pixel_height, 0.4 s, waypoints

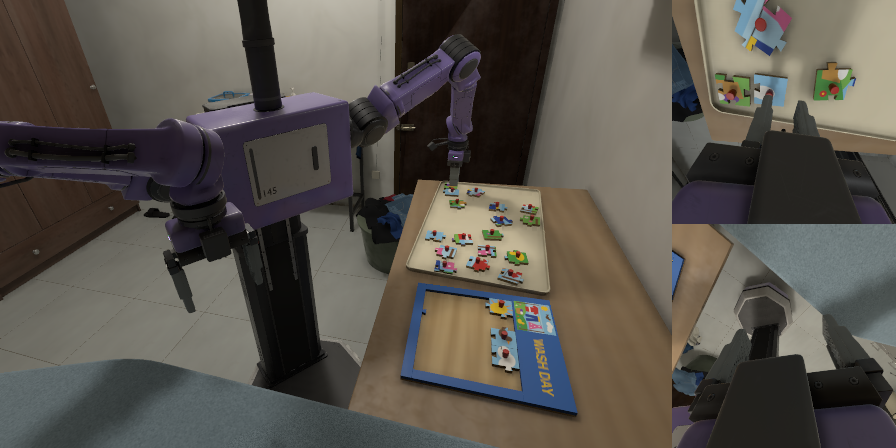R -195 354 440, 0 100 0, -84 0 -54, 94. L 396 581 1267, 0 100 0, -37 0 -93, 30. Base. Camera 649, -3 50 86, 100 7 0

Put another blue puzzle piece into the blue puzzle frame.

R222286295500500500500 L452182050500491500500
